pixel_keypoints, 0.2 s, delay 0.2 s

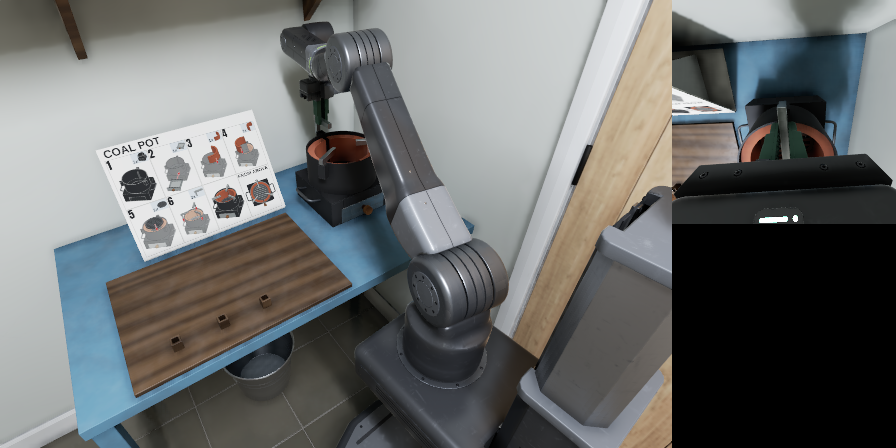R -43 -312 1173, 1 79 62, 82 -36 45, 12. Base. Camera 1473, -3 -78 -62

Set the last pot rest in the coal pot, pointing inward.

R485275481484339485490336480 B500500500
